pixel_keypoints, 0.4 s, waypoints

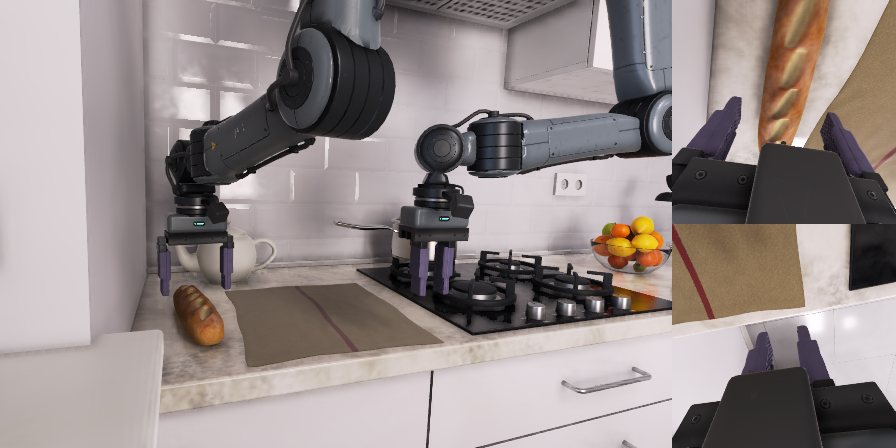R 146 96 637, -4 99 12, 94 0 35, 30. L -241 104 705, -3 99 11, 87 -3 50, 90. Base. Camera 261, 4 -99 -12

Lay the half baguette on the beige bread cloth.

R597476500 L360526505389622502330634511 B500500500
